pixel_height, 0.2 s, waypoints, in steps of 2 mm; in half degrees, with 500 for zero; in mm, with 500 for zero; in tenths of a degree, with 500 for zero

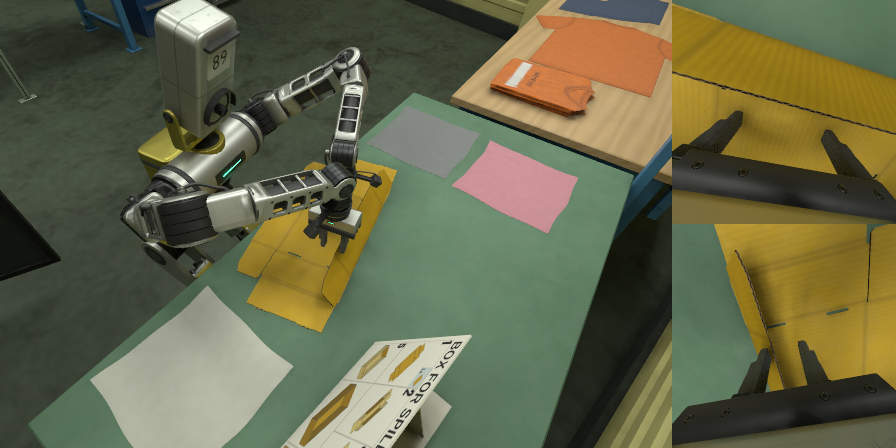R 8 732 565, -2 100 1, -92 -2 38, 39. L 30 788 717, 0 100 0, -33 0 -94, 110. Base. Camera 1622, 1 76 65, 100 -2 0

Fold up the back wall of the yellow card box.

R329244441500500501499 L341215411499500500501 B500500500
